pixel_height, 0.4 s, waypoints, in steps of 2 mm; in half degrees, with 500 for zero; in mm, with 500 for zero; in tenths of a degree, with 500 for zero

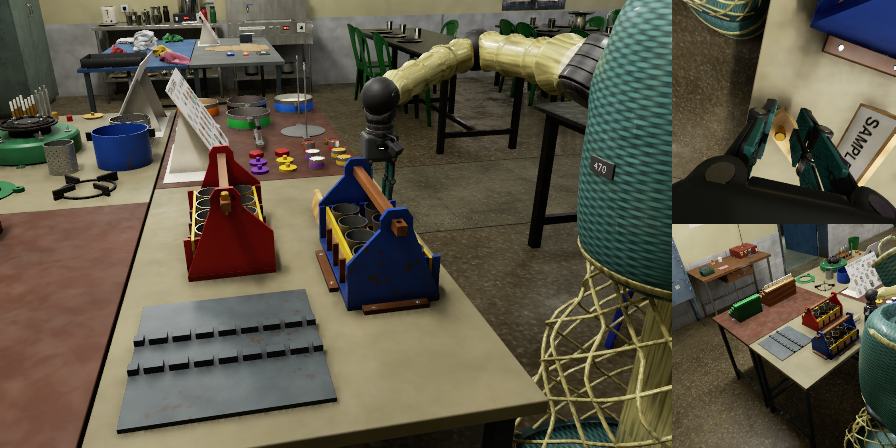R 98 478 1265, 1 100 1, -98 1 -19, 28. Base. Camera 1337, -1 41 91, 100 1 0

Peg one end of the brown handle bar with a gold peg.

R378192427500500501500
